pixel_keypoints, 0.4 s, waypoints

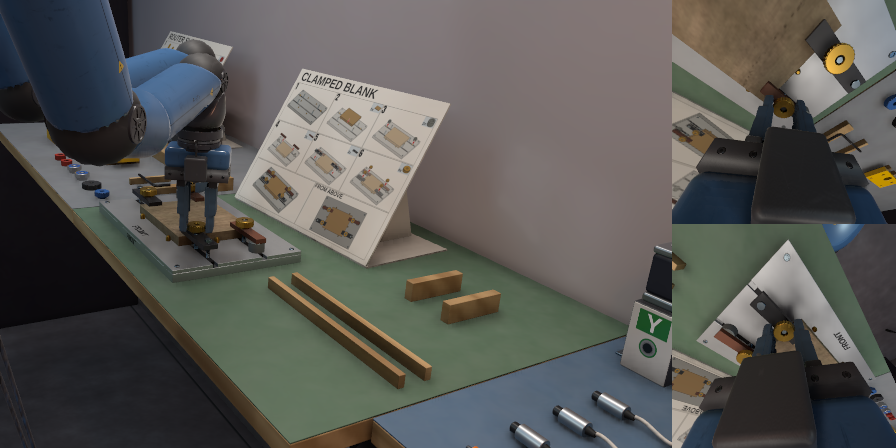R -218 -2 1118, -9 94 32, -99 -6 -9, 29. L -268 -76 1331, -8 95 31, -92 -20 35, 31. Base. Camera 429, 8 -95 -31

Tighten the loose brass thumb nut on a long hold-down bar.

R363383500382497500340493499 L358343500343433501370442498 B500500500
